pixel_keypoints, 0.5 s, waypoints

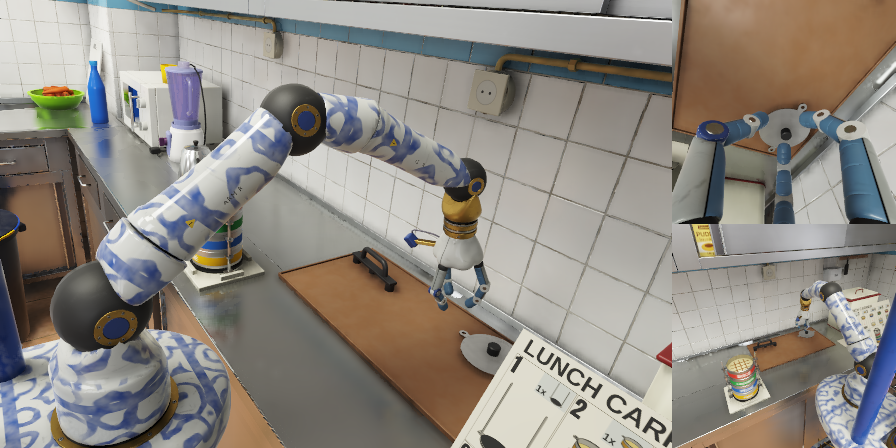R 233 146 888, 5 88 47, 81 -31 49, 41, tips 0 -29 147, 25 14 146, -25 14 146. Base. Camera 600, 10 -91 -41

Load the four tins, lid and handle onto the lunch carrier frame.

R659568477641656477663634481t500500501i500500501m500500501 B500500500
